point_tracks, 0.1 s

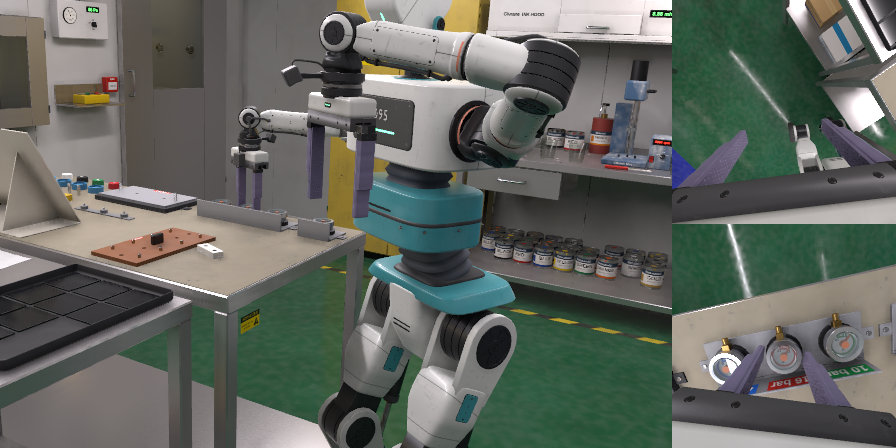R -257 -54 1999, -5 96 26, 65 23 -73, 67. L 1 -39 1092, -5 97 25, -53 -24 82, 128. Base. Camera 512, 5 -97 -25
0: (248.3, 164.4, 1.968)
1: (239.8, 201.6, 2.031)
2: (256.1, 207.7, 1.968)
10: (339.2, 124.2, 1.062)
11: (312.6, 189.8, 1.153)
12: (361.1, 209.4, 1.032)
base: (0.000, 0.000, 0.000)

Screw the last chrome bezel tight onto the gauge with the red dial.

0: (248.3, 156.6, 1.959)
1: (239.7, 194.2, 2.022)
2: (256.1, 200.1, 1.958)
10: (339.2, 124.3, 1.062)
11: (312.6, 189.8, 1.152)
12: (361.2, 209.4, 1.032)
